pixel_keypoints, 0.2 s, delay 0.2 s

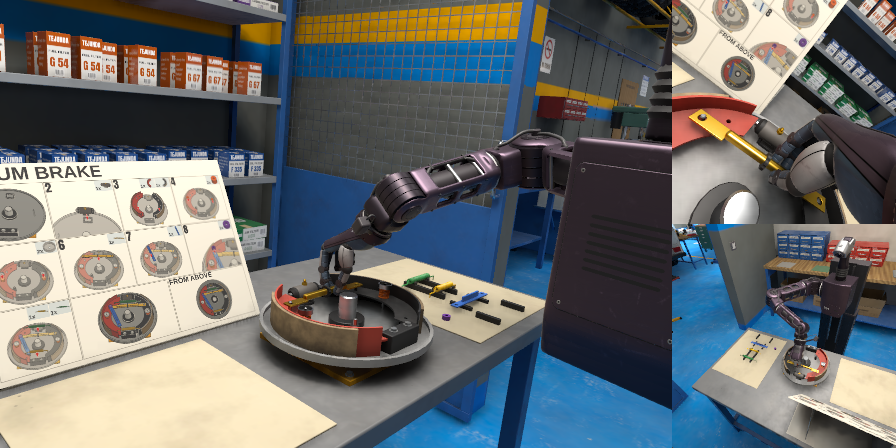R -5 108 904, -16 97 16, -72 -22 66, 5, tips 12 30 105, 20 47 106, 5 48 105, -8 36 47, -18 35 43. Base. Camera 378, 8 -97 -22

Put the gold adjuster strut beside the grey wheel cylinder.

R507499503500602505492597501t502517494i498491497m500493497r500500500l500500500 B500500500
